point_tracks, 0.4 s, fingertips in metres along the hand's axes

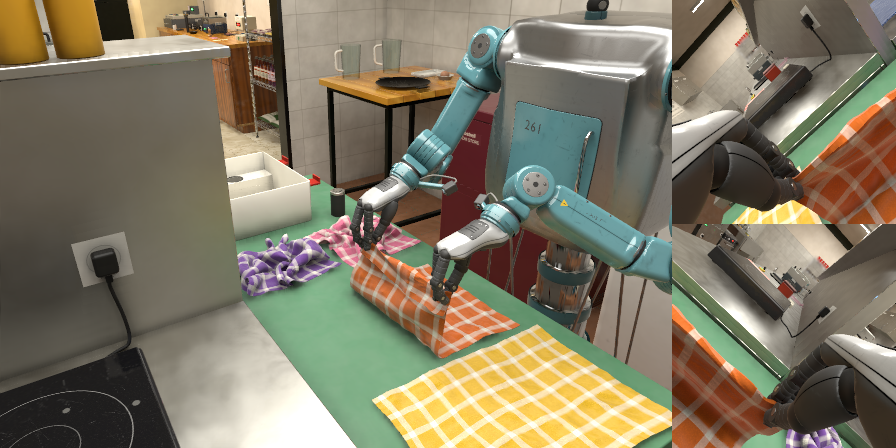R 64 37 1025, -23 93 28, -83 -3 -56, 0, tips 14 37 126, 21 50 126, 6 52 126. L 176 117 853, -22 93 29, 83 3 55, 0, tips 15 -39 125, 21 -52 126, 5 -49 124. Base. Camera 601, -3 -90 -44
0: (382.4, 184.3, 0.991)
1: (370.9, 241.9, 1.030)
2: (363.0, 241.8, 1.019)
3 thumb: (0.014, 0.037, 0.126)
4 index: (0.021, 0.050, 0.126)
5 middle: (0.006, 0.052, 0.126)
10: (462.8, 226.0, 0.818)
11: (446.0, 293.3, 0.858)
12: (437.3, 293.9, 0.847)
13 thumb: (0.015, -0.039, 0.125)
14 index: (0.021, -0.052, 0.126)
15 middle: (0.005, -0.049, 0.124)
base: (0.000, 0.000, 0.000)

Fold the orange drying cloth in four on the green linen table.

0: (397.0, 187.8, 1.013)
1: (383.0, 244.3, 1.048)
2: (375.4, 243.8, 1.037)
3 thumb: (0.020, 0.076, 0.106)
4 index: (0.018, 0.027, 0.114)
5 middle: (0.005, 0.040, 0.119)
10: (479.4, 229.3, 0.840)
11: (458.9, 295.0, 0.877)
12: (450.8, 295.0, 0.865)
13 thumb: (0.020, -0.076, 0.106)
14 index: (0.019, -0.027, 0.113)
15 middle: (0.005, -0.041, 0.119)
